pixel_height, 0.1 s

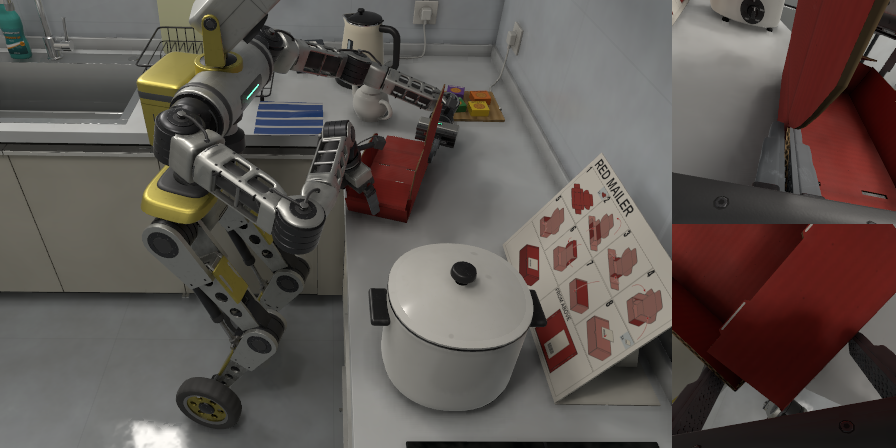R 75 836 1101, 27 94 21, 60 1 -80, 110. L 267 842 1288, -34 26 -91, -94 -6 33, 2. Base. Camera 896, 1 64 77, 100 -2 0

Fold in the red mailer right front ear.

R363196060500493497500 L426158049500501496498 B500500500
